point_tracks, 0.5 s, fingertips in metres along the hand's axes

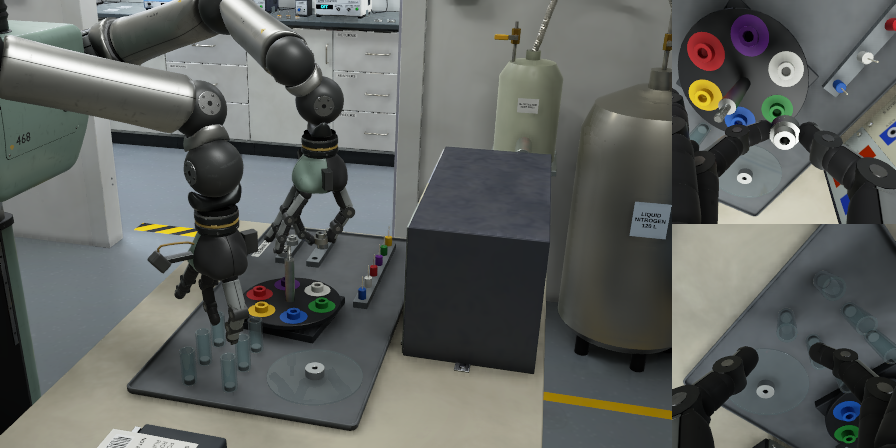R -162 141 1088, -1 92 39, -55 -33 77, 40, tips 0 -30 145, 23 101 131, 0 28 147, -23 101 131. L -27 19 1299, 0 92 40, 96 -11 26, 18, tips 0 19 144, 23 -84 143, 0 -16 146, -23 -78 145. Base. Camera 670, 0 -92 -38
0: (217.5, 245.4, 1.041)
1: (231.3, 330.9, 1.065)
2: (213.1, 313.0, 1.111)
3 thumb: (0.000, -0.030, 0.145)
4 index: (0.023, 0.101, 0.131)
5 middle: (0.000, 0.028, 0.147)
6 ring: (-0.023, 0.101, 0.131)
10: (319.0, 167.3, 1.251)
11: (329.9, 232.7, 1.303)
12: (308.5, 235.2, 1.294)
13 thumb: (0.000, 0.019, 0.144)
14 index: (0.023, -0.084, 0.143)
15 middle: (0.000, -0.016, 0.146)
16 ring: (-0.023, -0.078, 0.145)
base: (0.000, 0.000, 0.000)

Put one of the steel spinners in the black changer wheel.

0: (217.6, 245.8, 1.041)
1: (231.4, 331.4, 1.065)
2: (213.1, 313.3, 1.111)
4 index: (0.023, 0.103, 0.129)
5 middle: (0.000, 0.027, 0.147)
6 ring: (-0.023, 0.103, 0.129)
10: (320.8, 213.6, 1.244)
11: (327.0, 277.3, 1.297)
12: (315.5, 280.8, 1.285)
13 thumb: (0.000, 0.009, 0.141)
14 index: (0.023, -0.089, 0.140)
15 middle: (0.000, 0.002, 0.139)
16 ring: (-0.023, -0.077, 0.145)
